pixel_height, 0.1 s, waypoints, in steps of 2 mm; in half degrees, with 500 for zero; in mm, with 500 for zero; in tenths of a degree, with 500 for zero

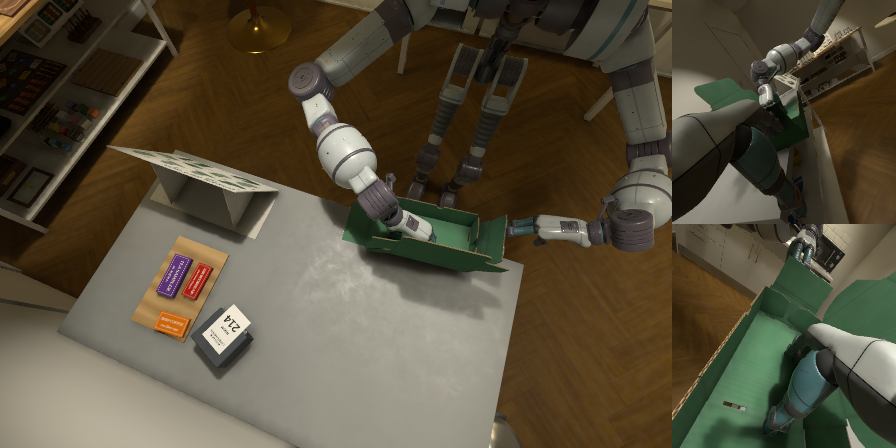R 190 1022 357, 2 100 -2, 91 -2 -42, 110, tips 21 -7 154, 29 124 155, 6 123 155. L 499 969 341, -37 93 4, 92 37 -11, 119, tips 21 14 152, 30 -130 153, 6 -128 155. Base. Camera 1893, -4 93 38, 100 5 0

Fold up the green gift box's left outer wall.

R410240430501501500485t504510502i500500500m498498501 L515238467501501501484t500491501i500514502m500511500 B500500500
